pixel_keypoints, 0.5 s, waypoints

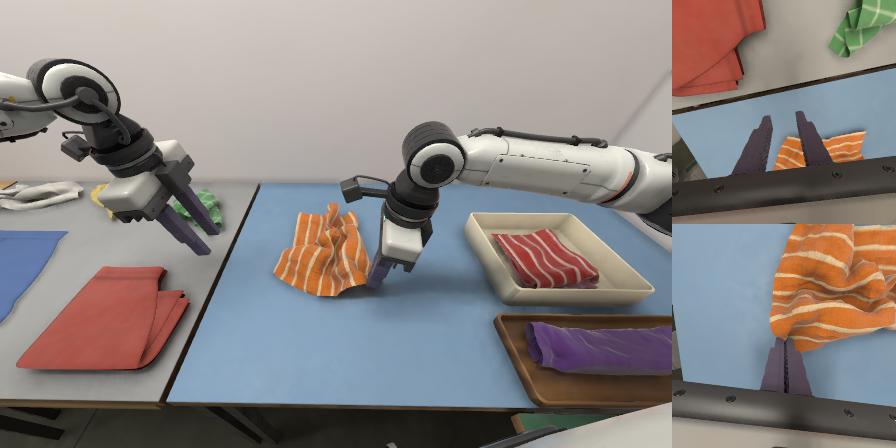R 73 105 461, -15 72 68, 17 -66 73, 2. L -242 28 453, 16 66 73, 4 -75 66, 36. Base. Head -15 42. Camera 437, 0 -74 -67

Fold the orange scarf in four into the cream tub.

R557516500537586505537576496 L328448500 B500500443 E500500
